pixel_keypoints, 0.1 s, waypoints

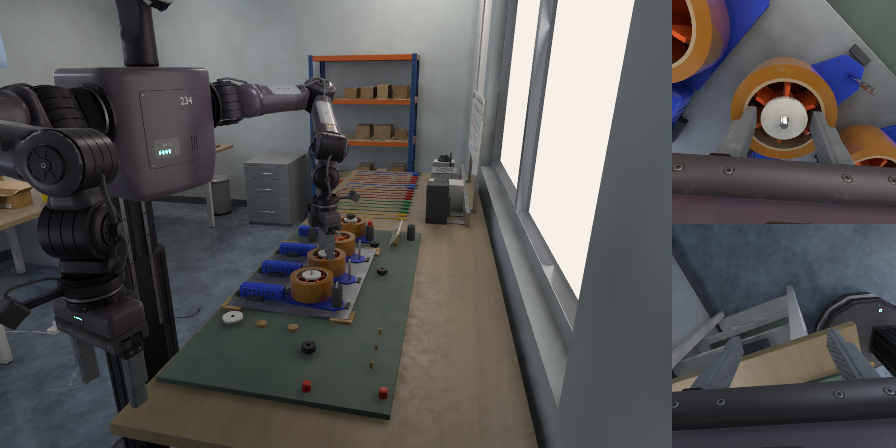R -284 202 568, 1 95 32, -88 -15 46, 84. L -26 72 1222, 1 95 32, 36 30 -89, 52. Base. Camera 551, -1 -95 -32

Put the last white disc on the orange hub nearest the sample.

R261609501305755500253716500 L489467495494538496485524496 B500500500
